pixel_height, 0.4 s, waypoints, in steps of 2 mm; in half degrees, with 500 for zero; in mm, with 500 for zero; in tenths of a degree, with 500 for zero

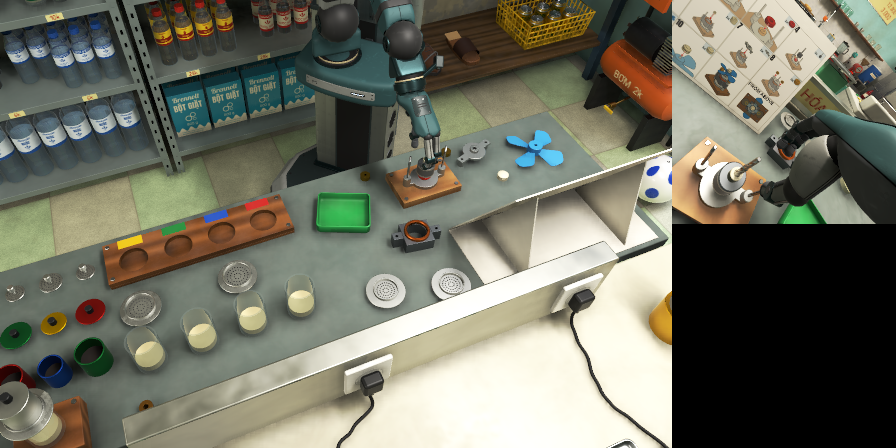R 183 846 860, 0 100 -1, 32 -1 -95, 50, tips 15 15 124, 24 79 125, 7 80 125. Base. Camera 1784, 0 79 62, 100 0 0

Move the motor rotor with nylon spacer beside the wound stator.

R426158444501493500503t500498500i500501500m500501500
